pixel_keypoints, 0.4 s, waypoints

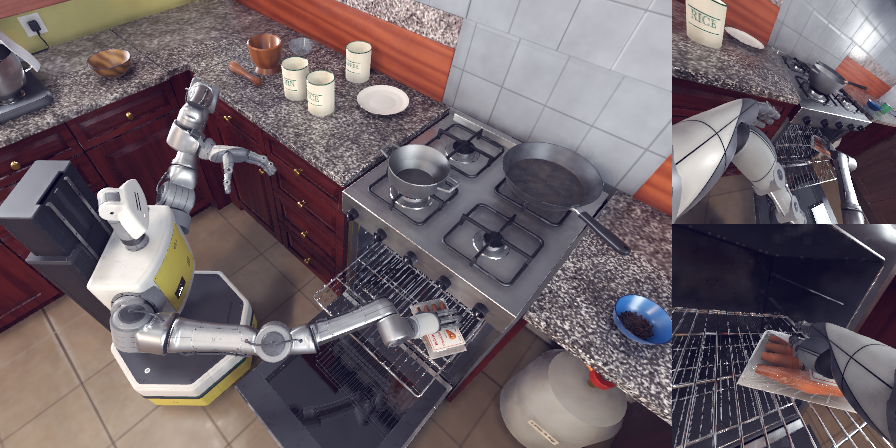R 302 326 1259, 16 26 95, 97 -20 -11, 40, tips 30 104 101, 29 155 105, 5 166 110, -18 158 104. L -252 -130 1110, 52 85 -5, -74 42 -53, 104, tips 7 27 125, 25 -129 125, 7 -129 125, -11 -129 121. Camera 1732, 0 -63 -78

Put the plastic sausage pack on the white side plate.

R587641498576645497591641499t500500500r498497503 L396384500398446500433423500t500500500i500500499r500500500
